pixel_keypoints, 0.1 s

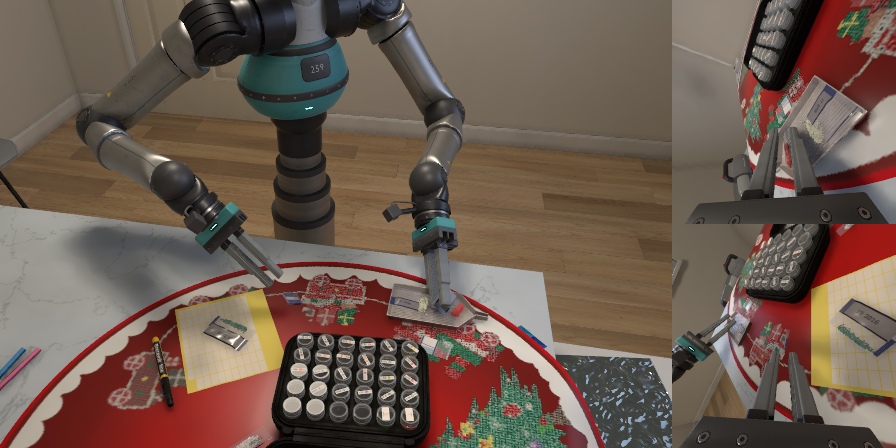R -111 89 933, 70 70 15, -71 67 21, 13. L 176 130 918, 2 92 -39, -45 36 82, 15. Camera 694, -1 -79 -61

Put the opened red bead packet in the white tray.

R380490492 L596509504596609504609602504
